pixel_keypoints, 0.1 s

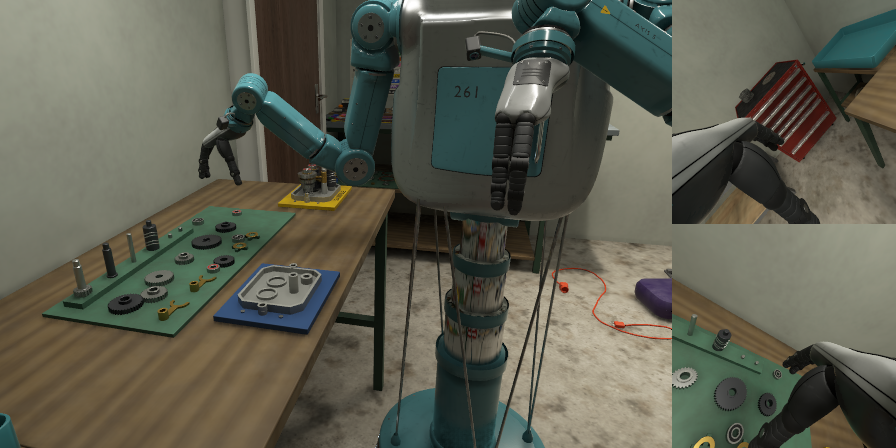R -275 -113 1111, 1 93 36, -81 -20 55, 96, tips 15 -12 123, 24 105 124, 6 106 125. L 198 -45 532, 2 93 37, 40 -34 85, 96, tips 15 12 123, 21 -106 124, 4 -106 125. Base. Camera 471, -2 -93 -37

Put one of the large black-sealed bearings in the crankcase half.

R381354502402435502371423504m500500500 L684276500 B500500500
